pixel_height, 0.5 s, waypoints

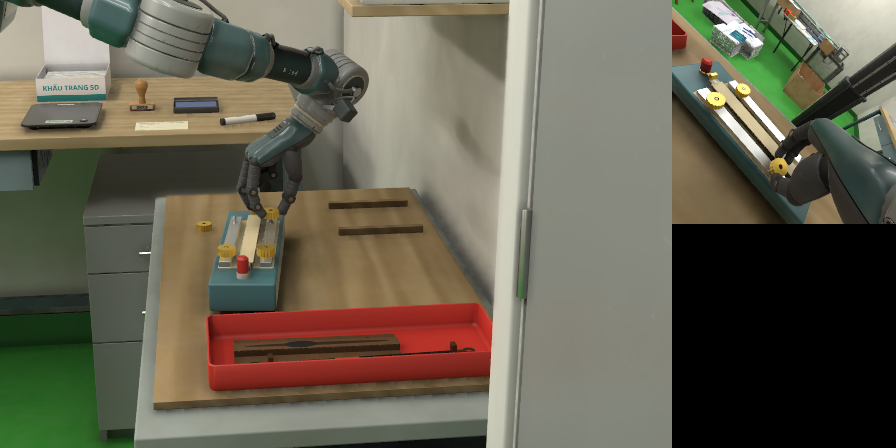R -97 532 1635, -3 100 0, -96 -3 -29, 18, tips 16 31 123, 24 65 125, 6 65 125, -10 42 56, -22 42 51. Base. Camera 623, 0 32 95, 100 0 0

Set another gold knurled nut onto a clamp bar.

R271209086500500500485t500508498i500497500m500494498r500500500l500500500 B500500500
